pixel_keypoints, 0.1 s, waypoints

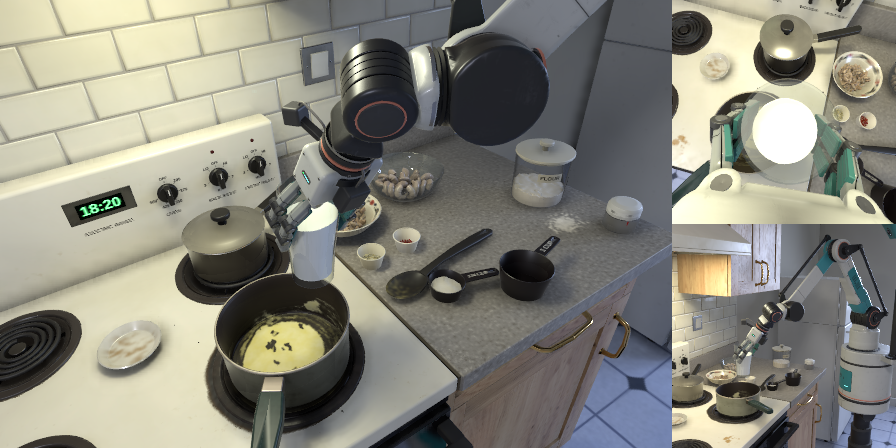R -38 -3 635, -31 49 82, 82 -30 49, 82. Camera 589, -7 -82 -57

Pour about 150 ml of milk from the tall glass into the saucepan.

R488429471430523465487496468
